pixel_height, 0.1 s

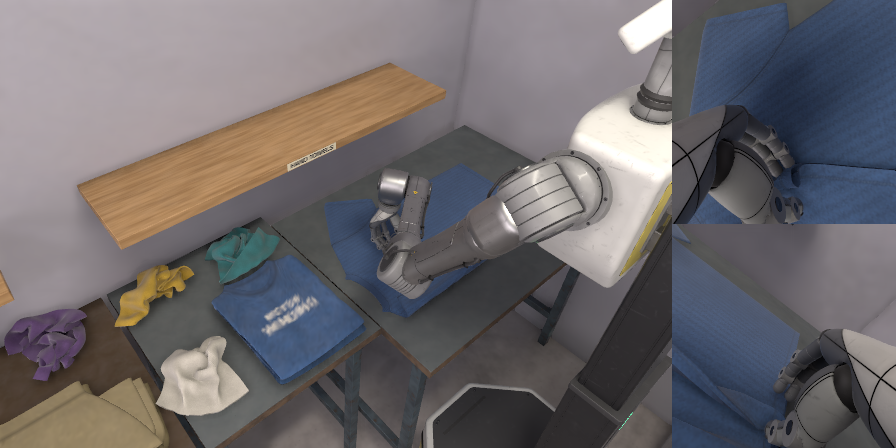R 632 1110 1345, -15 97 18, -62 -24 75, 30, tips 15 28 134, 25 74 135, 7 73 135, -11 74 131. L 181 1102 1116, 38 84 -39, 59 -55 -60, 32, tips 15 -27 134, 25 -75 135, 7 -74 135, -12 -75 131. Base. Camera 1139, 0 67 74, 100 0 0

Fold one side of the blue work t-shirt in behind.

R521197029500500500501t500500500i500500500m500500500r500500500 L392241041500500500501t500500500i500501500m500500500r500501500 B500500500
